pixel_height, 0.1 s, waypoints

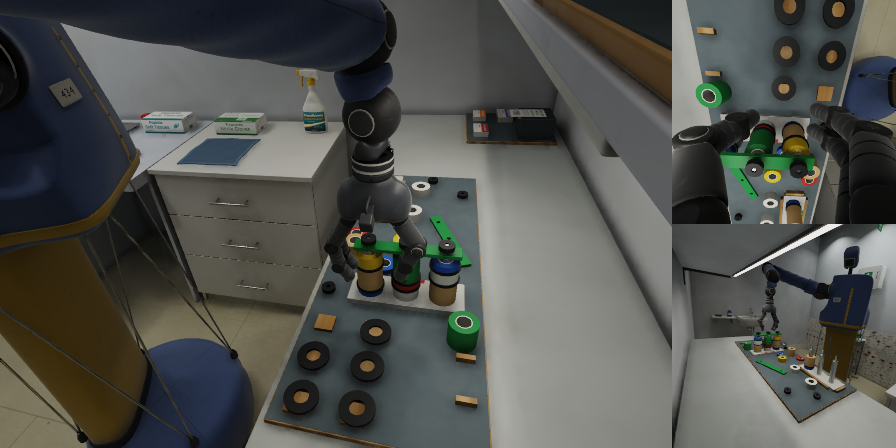R 30 435 503, -1 100 0, -96 -1 26, 63, tips 0 -43 176, 15 42 178, -15 42 178. Camera 600, -5 56 83, 100 8 0

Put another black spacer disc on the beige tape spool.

R375308083499499500501t500499500i500500500m500500500
